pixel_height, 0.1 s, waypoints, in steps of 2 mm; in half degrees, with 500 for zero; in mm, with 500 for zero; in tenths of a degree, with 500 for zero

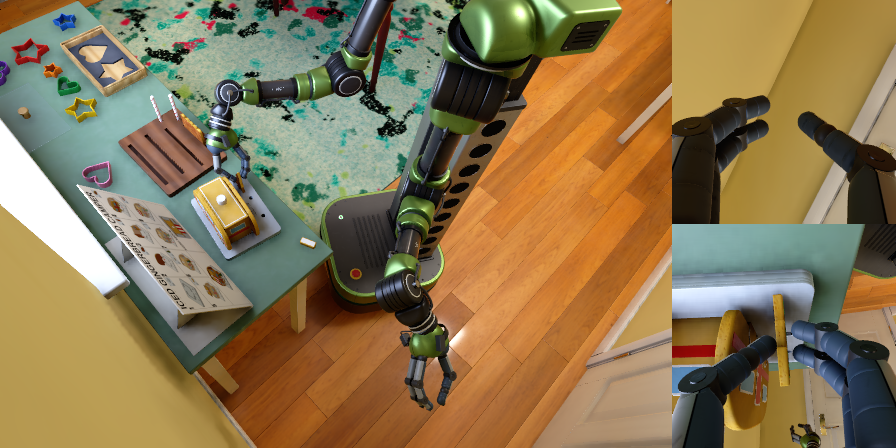R -216 1108 752, 34 80 -50, 80 3 60, 12, tips 0 -15 145, 12 15 146, -12 14 147. L 268 958 115, 7 36 -93, 91 36 21, 24, tips 0 21 145, 12 -20 147, -12 -20 147. Base. Camera 1927, 6 88 47, 100 -7 0

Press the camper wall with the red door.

R234169420500500500501t500498500i500500500m500499500 L433398485501501500499t500500500i500500500m500500500 B500499500
